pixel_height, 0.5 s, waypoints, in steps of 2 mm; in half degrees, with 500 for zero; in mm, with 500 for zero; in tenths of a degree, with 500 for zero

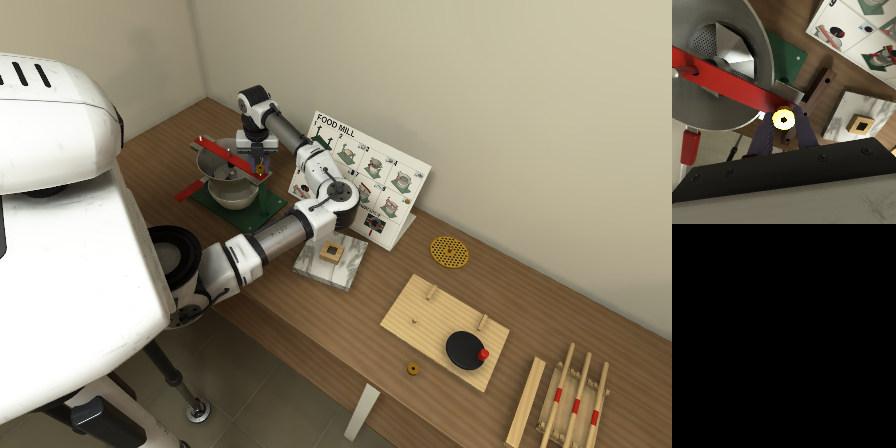R -157 789 854, 0 100 0, 100 0 9, 27. Base. Camera 1786, 6 77 64, 100 -8 0

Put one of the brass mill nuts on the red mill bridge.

R260169495500500500473 B500500500
